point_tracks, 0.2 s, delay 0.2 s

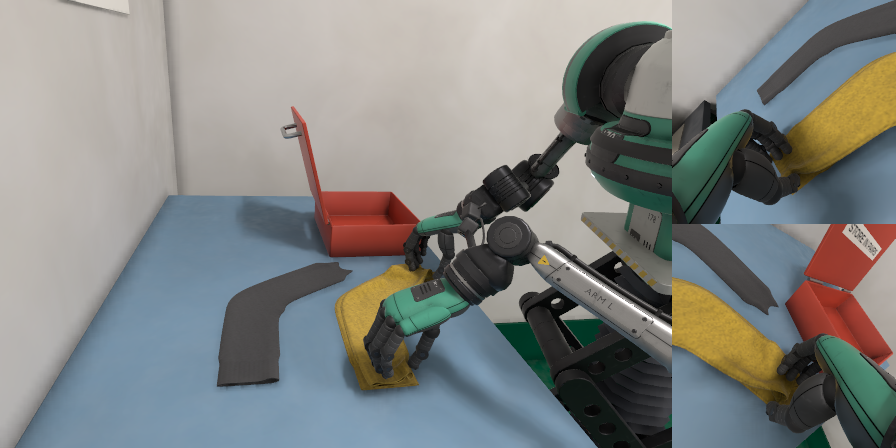R 177 89 856, -11 91 39, -80 -31 51, 35, tips 15 21 124, 21 72 125, 4 72 125, -12 72 121, -28 74 110. L 87 185 598, -11 92 37, 99 9 7, 26, tips 15 -26 125, 21 -67 125, 4 -67 125, -13 -67 122, -28 -69 109. Base. Camera 418, 6 -93 -37
0: (436.4, 211.8, 0.809)
1: (437.3, 273.1, 0.842)
2: (411.9, 262.8, 0.870)
3: (0.015, 0.021, 0.124)
4: (0.021, 0.072, 0.125)
5: (0.004, 0.072, 0.125)
6: (-0.012, 0.072, 0.121)
7: (-0.028, 0.074, 0.110)
10: (413.8, 281.4, 0.554)
11: (414.5, 358.4, 0.600)
12: (381.9, 355.9, 0.597)
13: (0.015, -0.026, 0.125)
14: (0.021, -0.067, 0.125)
15: (0.004, -0.067, 0.125)
16: (-0.013, -0.067, 0.122)
17: (-0.028, -0.069, 0.109)
base: (0.000, 0.000, 0.000)

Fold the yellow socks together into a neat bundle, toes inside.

0: (437.3, 200.6, 0.803)
1: (438.2, 262.8, 0.836)
2: (412.1, 253.1, 0.863)
6: (-0.012, 0.073, 0.121)
10: (412.8, 271.6, 0.538)
11: (413.2, 351.4, 0.584)
12: (379.8, 348.7, 0.581)
15: (0.004, -0.068, 0.125)
